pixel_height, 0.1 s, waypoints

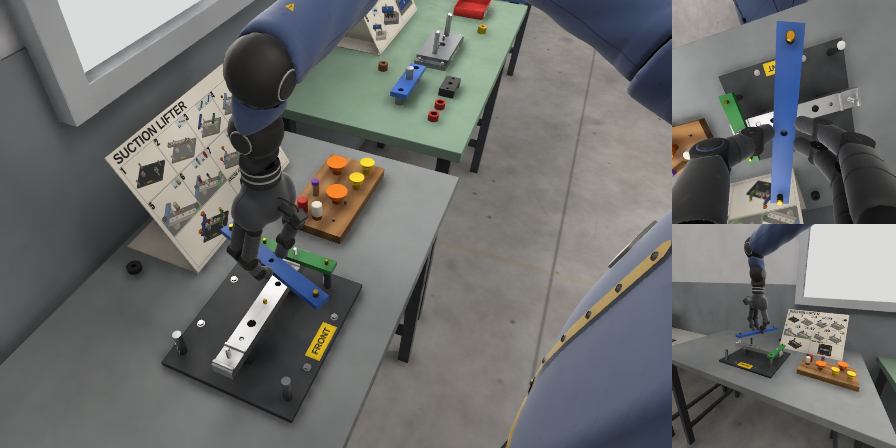R -112 669 592, -1 100 1, -69 0 -72, 24, tips 0 -24 176, 15 23 178, -15 23 178. Base. Camera 856, 0 71 71, 100 0 0

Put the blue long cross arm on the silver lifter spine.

R243270197500480501486t500519493i500486495m500485495 B500500500
